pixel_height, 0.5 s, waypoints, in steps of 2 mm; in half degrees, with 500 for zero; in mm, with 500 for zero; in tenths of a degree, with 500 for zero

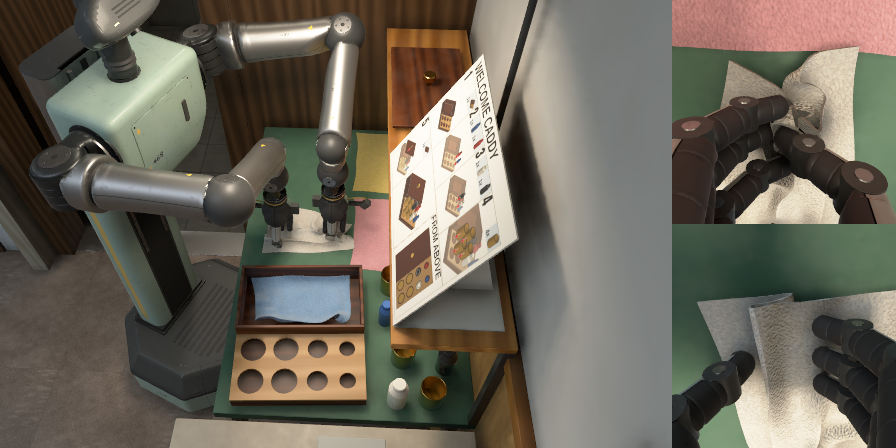R -155 1246 952, 0 100 1, 6 -1 100, 39, tips 0 -30 145, 23 28 147, 0 27 147, -23 28 147. L -9 1239 962, 0 100 1, -12 1 -99, 0, tips 0 3 144, 23 -6 144, 0 -15 148, -23 2 143. Base. Camera 2065, 0 78 62, 100 0 0

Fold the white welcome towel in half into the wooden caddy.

R279233409500500500501t500500500i500499500m500500500r500499500 L333226415499500501500t500488493i500501499m500514495r500502500 B500500500
